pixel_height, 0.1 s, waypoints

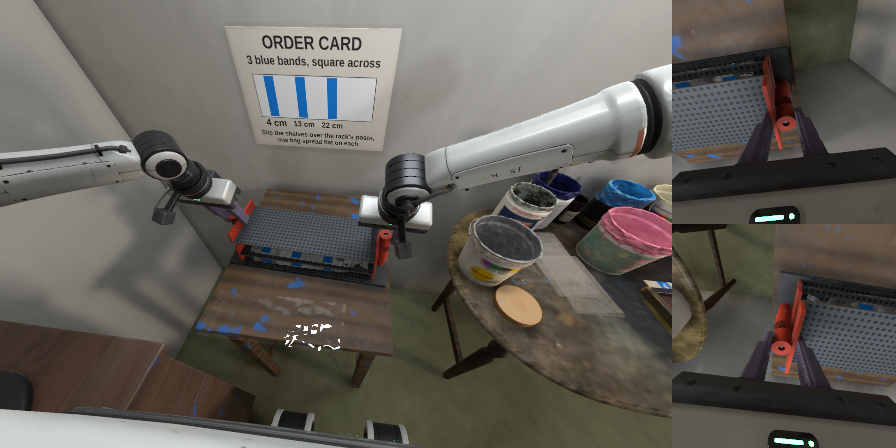R 119 431 355, 7 93 36, -98 1 17, 36. L -269 432 424, 6 93 36, -99 0 17, 36. Base. Head 6 47. Camera 550, 0 73 68, 100 0 0

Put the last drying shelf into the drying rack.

R382241102500499500464 L237221102500499499464 B500500500 E501500
